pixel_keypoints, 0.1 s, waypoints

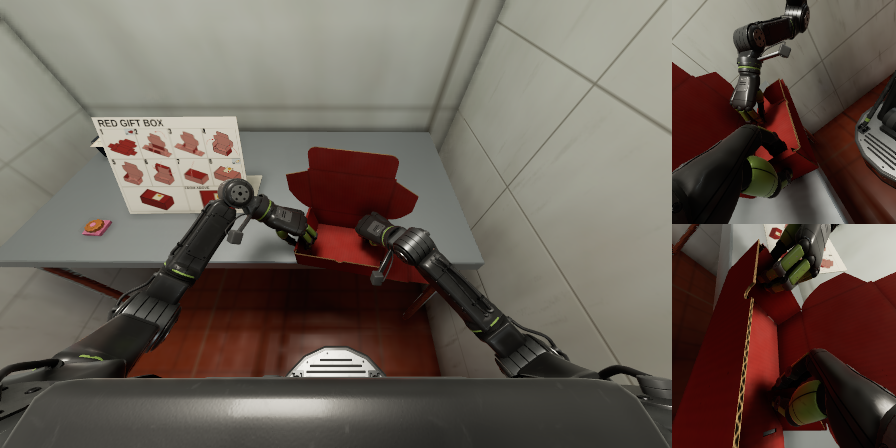R 100 38 688, 14 20 97, -78 -58 24, 0, tips 17 36 124, 25 50 125, 6 46 124, -10 43 56, -22 42 51. L -109 59 643, 7 59 80, -100 0 8, 14, tips 15 -44 122, 23 -72 125, 6 -74 124, -10 -40 60, -21 -39 54. Base. Head 0 54. Camera 1407, 0 -59 -81

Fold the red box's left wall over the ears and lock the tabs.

R530508500533521500528515500t504530486i495486493m499489493r500500500l500500500 L449490500459528498465528498t501474486i499509497m500508497r500500498l500499498 B500500500
